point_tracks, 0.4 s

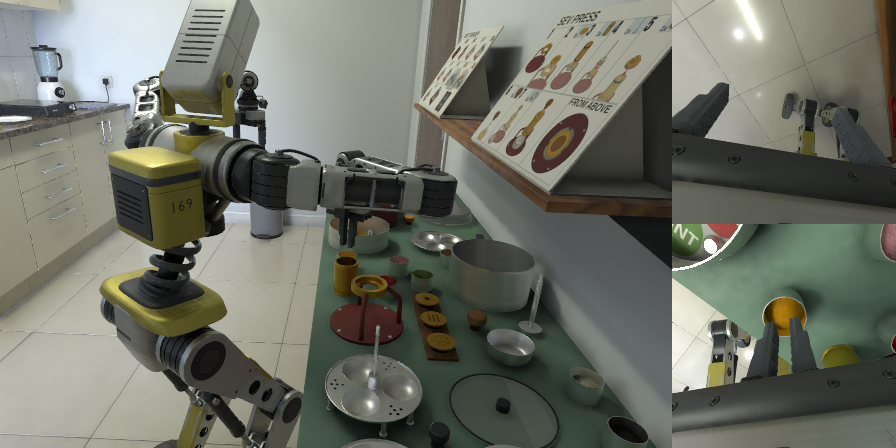R 30 46 1172, -4 93 36, 82 23 -52, 14. L -286 -255 1476, -4 93 36, 77 25 -58, 110. Base. Camera 534, 4 -93 -36
0: (348.7, 196.9, 1.130)
1: (341.1, 239.0, 1.181)
2: (351.8, 242.2, 1.164)
10: (247.3, 108.5, 1.434)
11: (261.8, 148.9, 1.438)
12: (235.7, 142.9, 1.514)
base: (0.000, 0.000, 0.000)

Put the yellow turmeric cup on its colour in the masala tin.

0: (348.1, 209.0, 1.140)
1: (340.6, 250.2, 1.192)
2: (351.2, 253.5, 1.174)
